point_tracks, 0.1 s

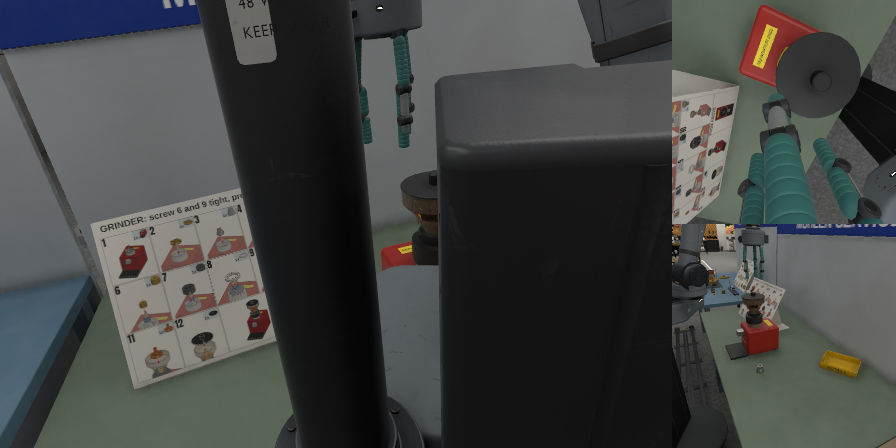R 84 -138 636, 13 89 44, 97 -3 -23, 61. Base. Camera 542, -12 -89 -44
0: (385.0, 45.6, 0.583)
1: (364.5, 133.4, 0.645)
2: (418.4, 129.3, 0.627)
base: (0.000, 0.000, 0.000)

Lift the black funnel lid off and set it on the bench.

0: (385.2, 45.4, 0.582)
1: (364.5, 133.3, 0.644)
2: (418.4, 129.3, 0.626)
base: (0.022, -0.048, 0.083)
